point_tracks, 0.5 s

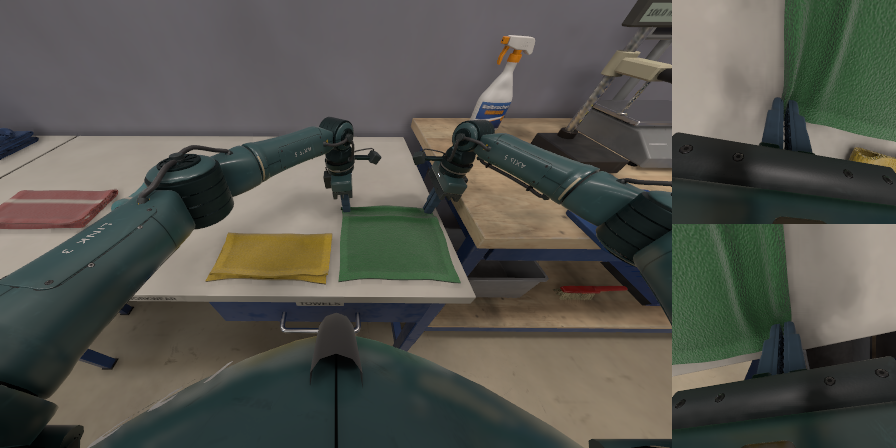R 259 -45 625, -15 68 72, 3 -72 69, 3. L 29 -49 629, 14 69 71, -3 72 -69, 4. Base. Head 0 46. Camera 1252, 0 -70 -72
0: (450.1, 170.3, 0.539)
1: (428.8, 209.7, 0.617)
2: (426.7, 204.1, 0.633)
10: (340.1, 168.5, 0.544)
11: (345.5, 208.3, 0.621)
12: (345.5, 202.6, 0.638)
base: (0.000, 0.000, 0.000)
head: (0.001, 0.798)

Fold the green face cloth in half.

0: (461.0, 162.5, 0.492)
1: (436.5, 205.4, 0.573)
2: (434.2, 200.2, 0.586)
10: (340.1, 161.4, 0.497)
11: (345.8, 204.7, 0.576)
12: (345.6, 198.8, 0.592)
head: (-0.001, 0.798)
